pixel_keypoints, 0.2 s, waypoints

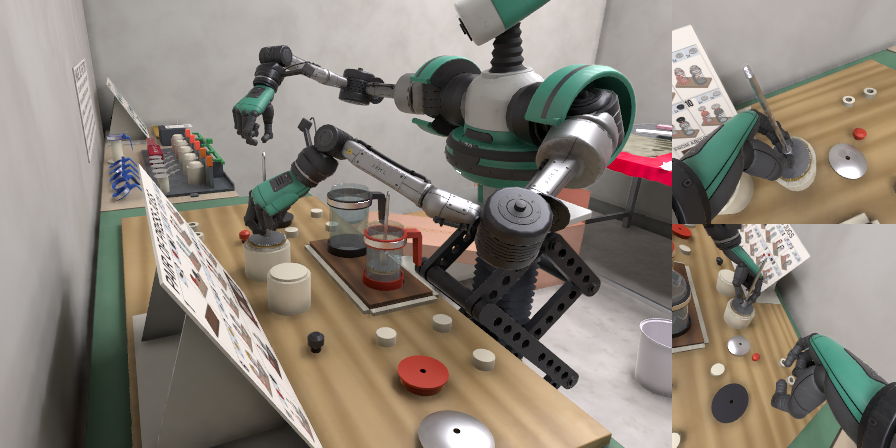R -181 -184 1143, -1 93 36, -45 32 -84, 11, tips 18 28 107, 17 66 108, 7 43 74, -10 40 66, -21 39 59. L -135 3 951, -16 73 66, 92 -13 37, 8, tips 15 -35 124, 23 -58 125, 6 -58 125, -10 -43 56, -22 -42 51. Base. Camera 466, 1 -93 -36

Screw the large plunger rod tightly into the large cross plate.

R420304500428380502418385497t500499499i500500500m500500500r500500500l500500500 L434428504436502499426504502t502483494i498511496m500506497r500501500l500500500 B500500500
